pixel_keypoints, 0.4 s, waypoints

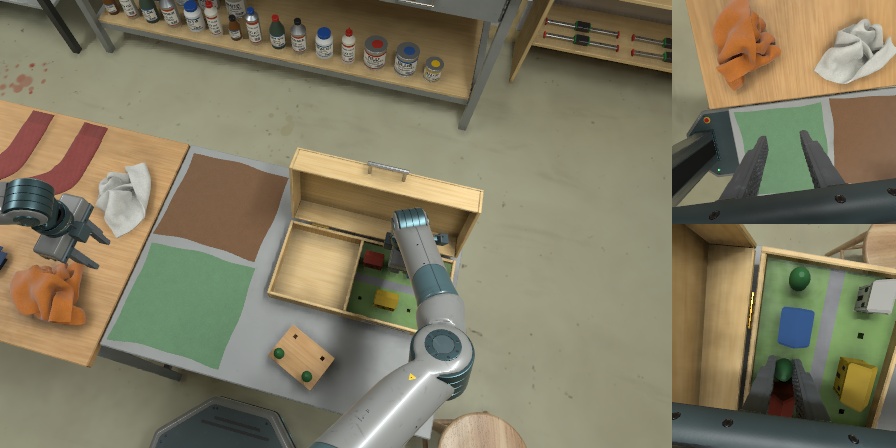R 163 106 1275, 0 40 91, -25 89 -39, 25. L -541 64 1074, 0 40 92, 24 -89 39, 49. Base. Camera 1265, 0 -40 -92

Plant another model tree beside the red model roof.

R564533500561548499557567501 L235511500 B500500500
